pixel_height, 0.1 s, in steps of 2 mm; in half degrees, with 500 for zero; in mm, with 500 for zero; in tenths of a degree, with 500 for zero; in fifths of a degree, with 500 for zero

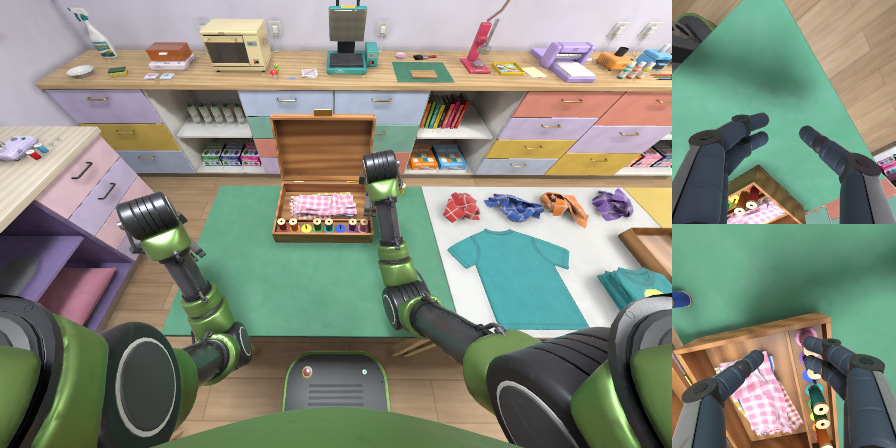R 116 610 499, 0 100 -4, -12 -4 -99, 43, tips 0 -31 145, 12 29 147, -12 29 146. L -402 571 308, 0 100 0, -74 0 67, 33, tips 0 26 145, 12 -25 146, -12 -24 146. Base. Head 0 55. Camera 1533, 0 82 57, 100 0 0

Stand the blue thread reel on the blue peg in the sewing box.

R376194461502512500501t500500500i500500500m500500500 L191249481500500500501t500500500i500500500m500500500 B500500500 E500500
